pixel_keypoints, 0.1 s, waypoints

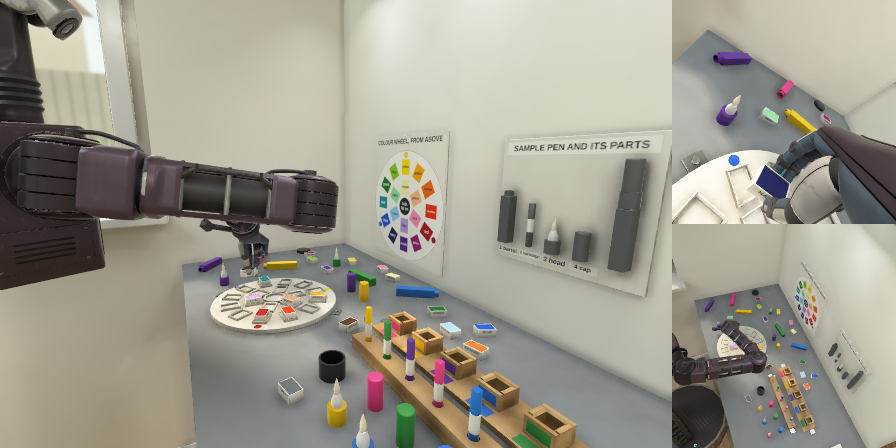R -218 112 863, 2 98 20, 6 -20 98, 19, tips 12 22 104, 20 53 106, 5 54 105, -8 35 48, -18 33 44. Base. Camera 349, -1 -98 -19

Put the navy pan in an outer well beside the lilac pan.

R398508463399582471403577455t502515496i499491498m500494498r500501499l500501499 B500499500
